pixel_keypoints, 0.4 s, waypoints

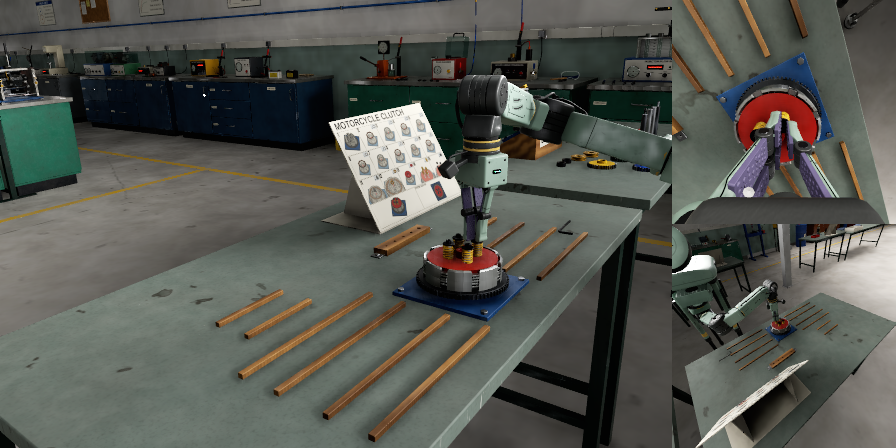R 261 13 1052, 4 95 31, 44 26 -86, 6. Base. Camera 468, -4 -95 -31

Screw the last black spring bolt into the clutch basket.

R642414499639505502638514496
